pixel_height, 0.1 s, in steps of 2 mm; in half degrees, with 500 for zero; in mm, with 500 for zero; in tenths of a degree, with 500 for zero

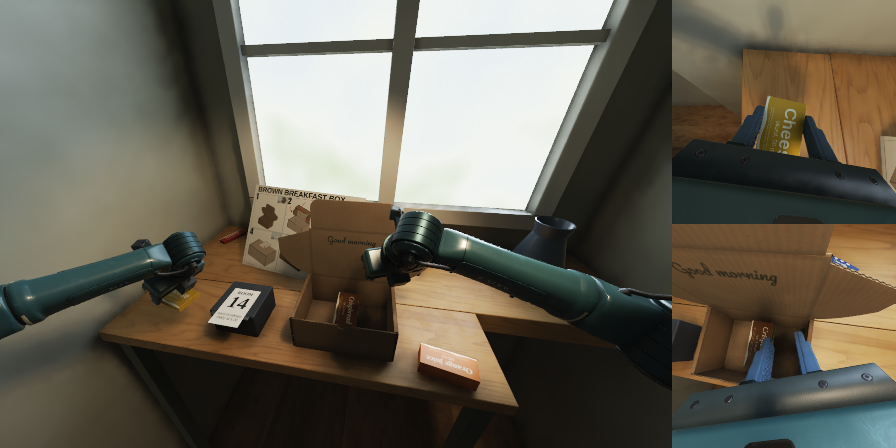R 102 336 402, -7 81 58, 98 -4 18, 30. L -424 416 430, -58 77 26, 39 -2 92, 54. Base. Camera 1430, 0 46 89, 100 0 0

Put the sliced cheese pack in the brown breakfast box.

R389268554497482498500 L186287515500517500492 B500500500
